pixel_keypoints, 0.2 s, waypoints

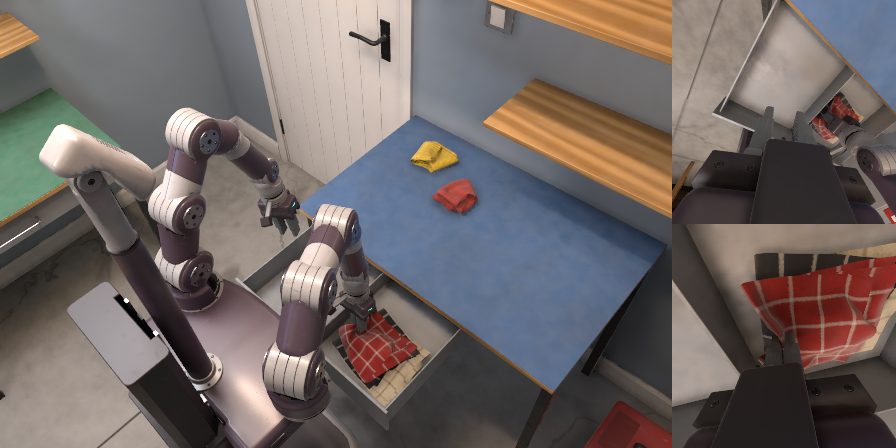R 67 287 1577, 9 76 64, 69 41 -59, 6. L -128 15 1544, 23 65 72, 91 11 -39, 30. Base. Camera 2066, -9 -64 -76

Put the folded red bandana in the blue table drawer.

R520607501520649499525653503 L439462500461508500445505500 B500500500
